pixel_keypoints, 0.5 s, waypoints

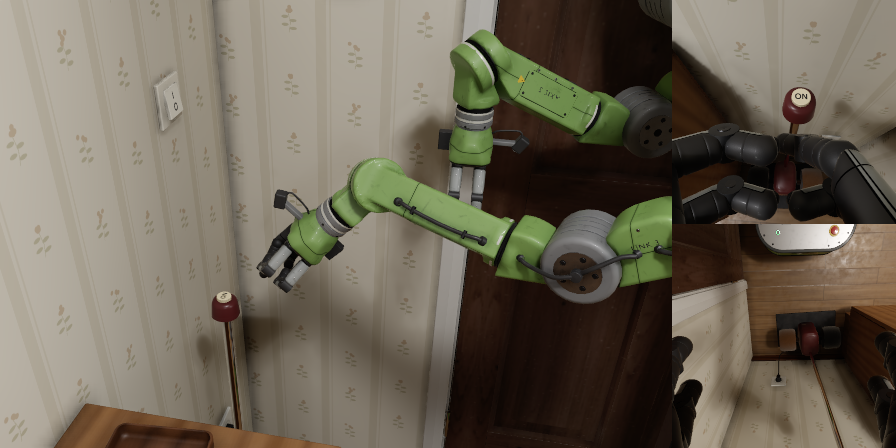R 221 -33 1140, 0 86 52, -21 51 -84, 126, tips 18 -74 147, 18 74 147, -18 74 147, -18 -74 147. L -116 79 1094, -70 55 46, 15 -52 84, 0, tips 0 1 147, 18 -11 108, -18 -11 108, -18 11 108. Camera 1611, 0 -86 -52

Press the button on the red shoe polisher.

R633375500627441500623502501 L490513493441567493438578493t500500500i500499500m500500500r500500500
